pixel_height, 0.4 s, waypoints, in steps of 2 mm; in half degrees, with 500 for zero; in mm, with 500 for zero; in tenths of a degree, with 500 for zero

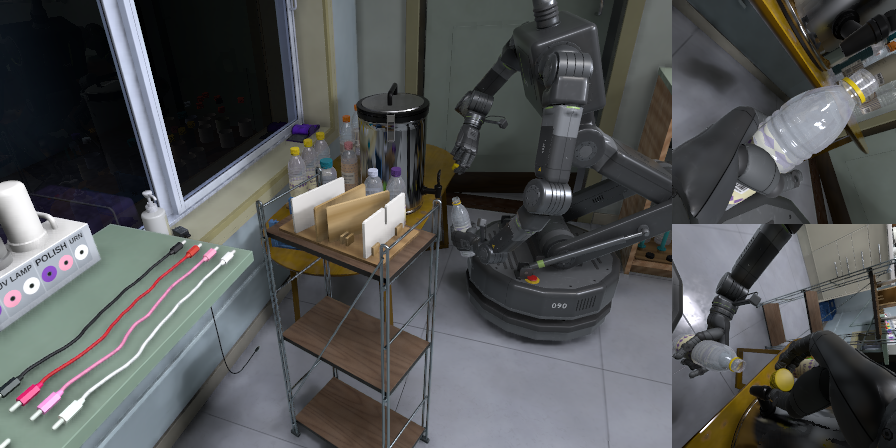R 374 679 1489, -42 90 11, -10 8 -99, 24, tips 14 28 124, 24 66 125, 7 68 125, -10 43 56, -22 42 51. L 413 913 1492, 30 5 95, 92 -26 -28, 25, tips 17 -20 125, 23 -73 127, 6 -48 117, -12 -53 118, -28 -90 109. Base. Camera 1278, -3 51 86, 100 6 0

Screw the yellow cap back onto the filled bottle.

R461168297506465489485t502519494i499494499m499489496r500499500l500500500 L471218197509512516485t499493500i500502500m499504497r500503499l500500500 B500500500
